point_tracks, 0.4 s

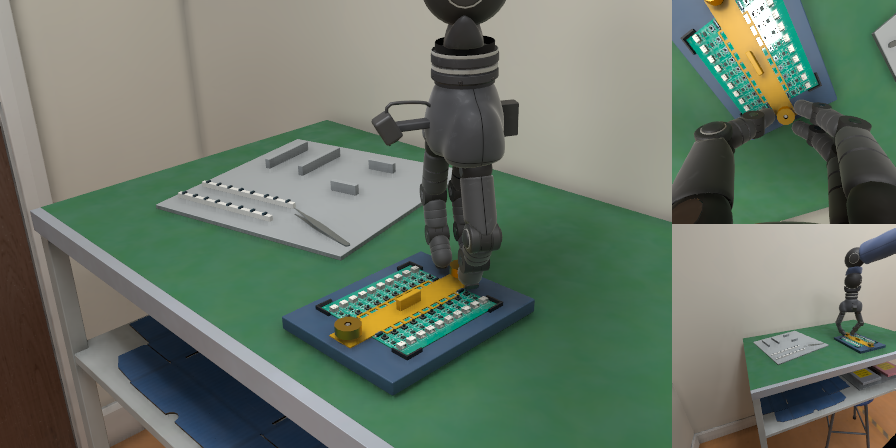R 125 32 796, 6 91 41, -15 -40 90, 23, tips 0 -23 177, 15 22 178, -15 22 178. Camera 1189, -5 -91 -41
0: (463.0, 139.3, 0.747)
1: (468.5, 265.0, 0.777)
2: (455.8, 245.9, 0.816)
3: (0.000, -0.023, 0.177)
4: (0.015, 0.022, 0.178)
5: (-0.015, 0.022, 0.178)

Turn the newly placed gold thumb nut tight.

0: (464.4, 138.6, 0.747)
1: (484.1, 259.0, 0.785)
2: (444.5, 249.8, 0.809)
